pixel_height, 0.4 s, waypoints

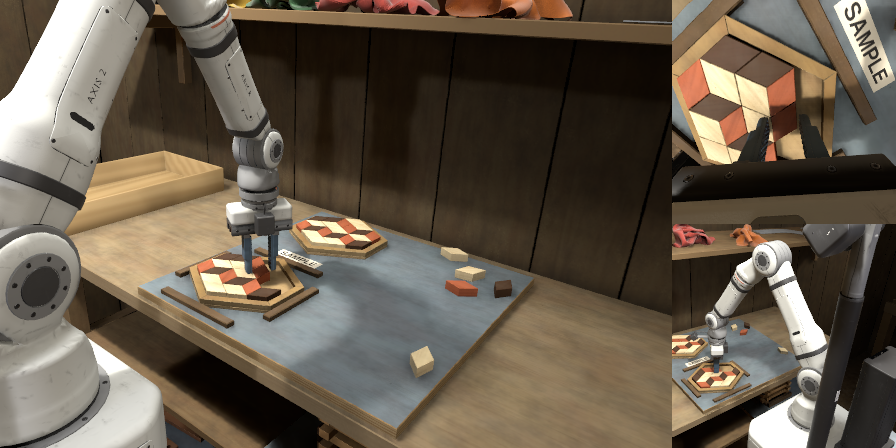R -124 439 877, 0 100 1, 92 0 38, 34. Base. Camera 495, 2 37 93, 100 -4 0

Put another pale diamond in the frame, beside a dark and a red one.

R259262057499499500510 B501500500
